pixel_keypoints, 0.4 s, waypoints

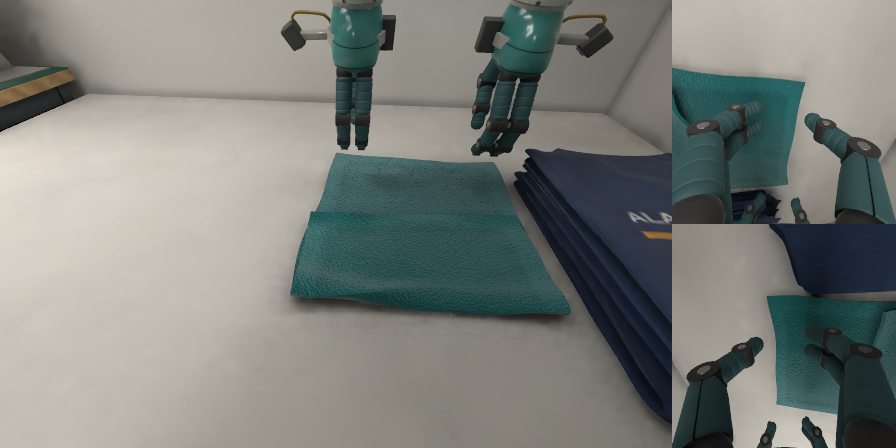R 202 -126 414, 0 64 77, -10 76 -64, 45, tips 0 -32 146, 12 31 146, -12 31 146. L 26 -138 427, 3 65 76, 9 -76 64, 45, tips 0 32 146, 12 -30 147, -12 -31 147. Base. Head 6 40. Camera 1039, 0 -76 -65

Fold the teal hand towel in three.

R688211492641339497652382490t500500500i500501500m500500500 L519207491518333494516373494t500500500i500499500m500499499 B539498500
